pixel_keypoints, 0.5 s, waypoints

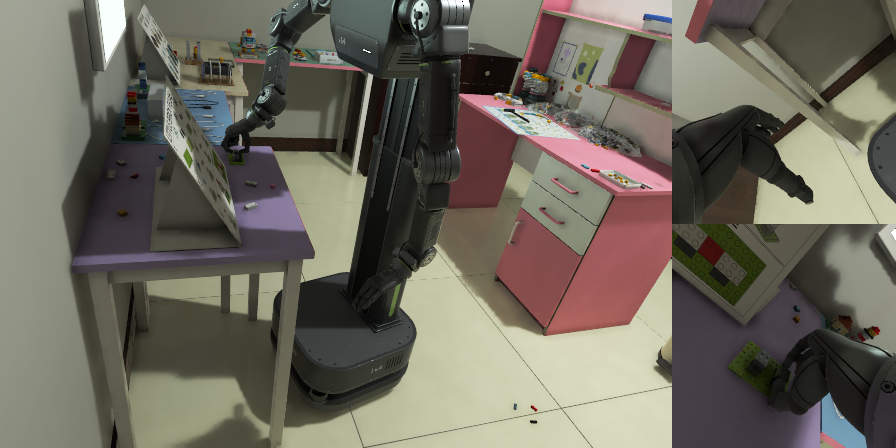R -318 -222 1430, -19 84 50, -95 -4 -30, 10, tips 15 22 90, 15 52 92, 5 38 53, -8 36 47, -18 35 43. L 95 221 1260, -27 90 33, 84 6 53, 81, tips 13 10 103, 18 -89 104, 3 -90 105, -11 -90 102, -24 -88 86. Base. Camera 1361, 13 -85 -51

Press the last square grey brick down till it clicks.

R407333499412389501399388499t499497500i499507500m500499509r500498505l501498506 L546561500547616500518618500 B500500500
